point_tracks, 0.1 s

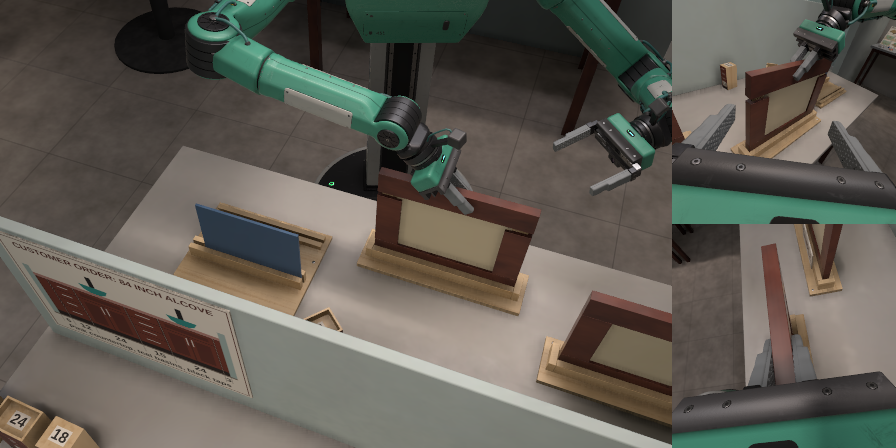R 243 -40 1218, 66 64 39, -37 73 -57, 19. L 449 -107 1228, -90 43 -2, -36 -73 58, 110. Base. Camera 1177, -1 -62 -79
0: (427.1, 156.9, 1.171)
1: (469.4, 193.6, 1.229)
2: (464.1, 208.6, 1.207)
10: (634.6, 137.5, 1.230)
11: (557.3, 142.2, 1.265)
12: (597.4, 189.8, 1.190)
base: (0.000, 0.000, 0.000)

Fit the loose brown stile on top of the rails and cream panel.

0: (427.5, 158.0, 1.172)
1: (468.2, 198.2, 1.225)
2: (465.4, 206.0, 1.214)
10: (634.5, 137.4, 1.230)
11: (557.2, 142.2, 1.265)
12: (597.3, 189.7, 1.190)
